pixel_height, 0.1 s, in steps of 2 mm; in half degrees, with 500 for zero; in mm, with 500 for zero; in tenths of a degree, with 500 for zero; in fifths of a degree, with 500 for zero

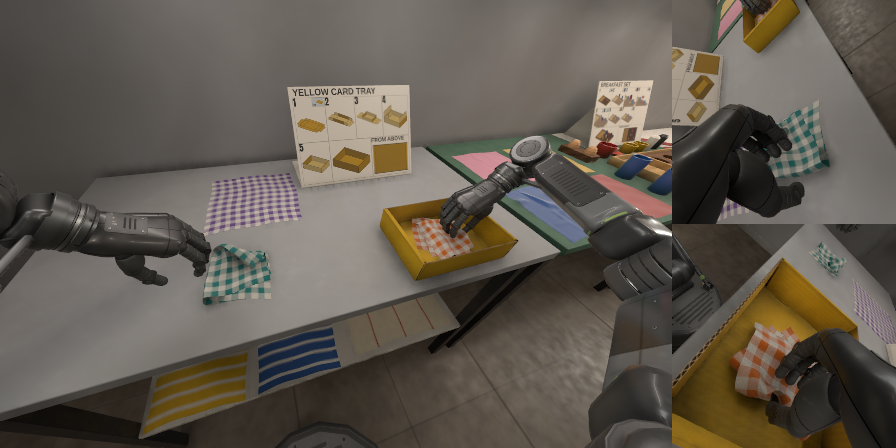R 345 400 419, -5 100 -2, -95 -5 -31, 27, tips 15 25 124, 21 68 125, 4 68 125, -12 68 122, -27 71 109. L -246 329 218, -6 99 12, -88 0 -47, 37, tips 15 -20 124, 21 -73 125, 4 -73 125, -13 -74 122, -28 -76 109. Base. Head -18 34. Camera 1270, 3 68 73, 100 -5 0

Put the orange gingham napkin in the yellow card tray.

R461225444501500499501t500500500i500500500m499500500r500500500l500500500 L178273470500500500501t500500500m500500500r500500500l500500500
